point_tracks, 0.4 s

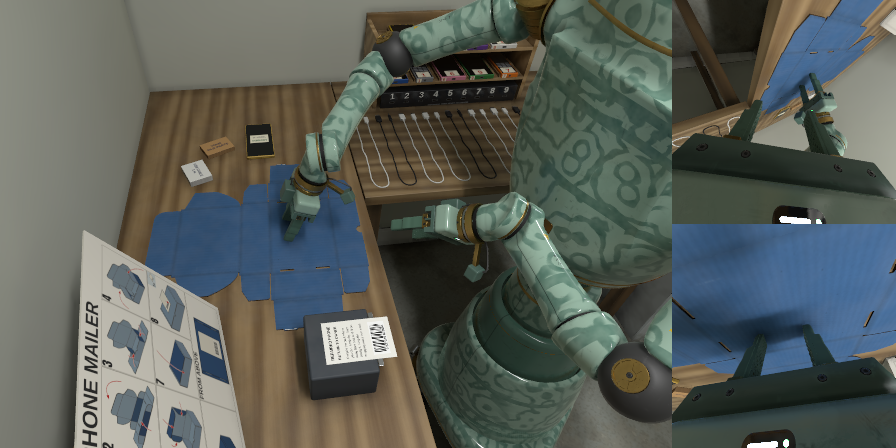R -103 4 1039, -38 67 64, 12 72 -68, 52. L 139 10 916, -72 8 69, -69 -24 -69, 59. Base. Camera 766, 3 -70 -71
0: (306.7, 185.0, 0.962)
1: (287.1, 213.0, 1.063)
2: (288.8, 236.8, 1.015)
10: (463.8, 223.7, 0.832)
11: (394.9, 223.6, 0.888)
12: (419.0, 233.0, 0.943)
base: (0.000, 0.000, 0.000)

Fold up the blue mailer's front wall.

0: (330.4, 182.9, 0.975)
1: (307.5, 211.9, 1.073)
2: (313.9, 235.3, 1.026)
10: (463.7, 223.6, 0.832)
11: (394.8, 223.4, 0.888)
12: (418.9, 232.8, 0.943)
